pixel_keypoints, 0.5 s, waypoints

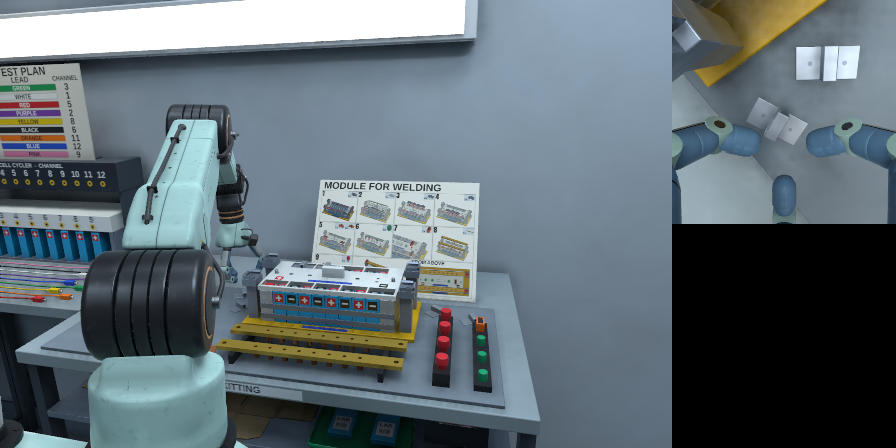R -241 138 1222, 8 97 22, -98 13 -18, 36, tips 0 -26 132, 22 13 132, -22 13 132. Base. Camera 526, -3 -96 -28

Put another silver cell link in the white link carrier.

R400536509418601510393606509t500500500i500500500m499500500
